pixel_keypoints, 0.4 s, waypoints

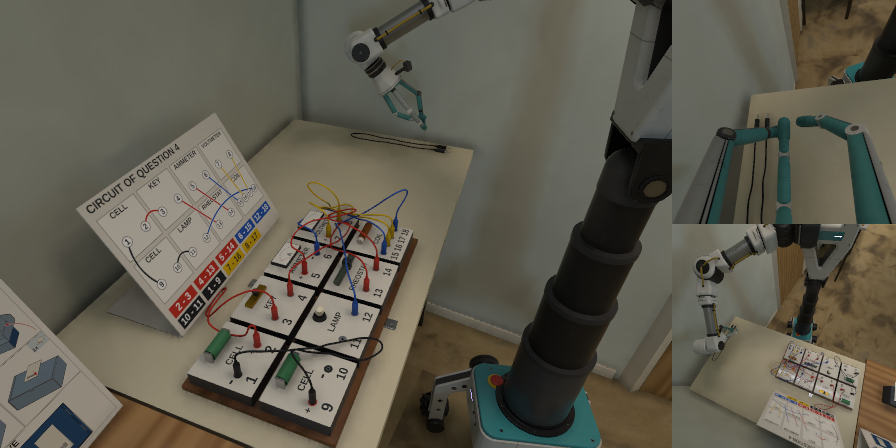R 256 -299 1387, 67 65 36, -64 75 -18, 20, tips 0 -2 197, 23 13 200, 18 -10 178. Base. Camera 711, 0 -80 -60

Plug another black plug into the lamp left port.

R568331569596364568587380568i500500500m499500500 B500500500
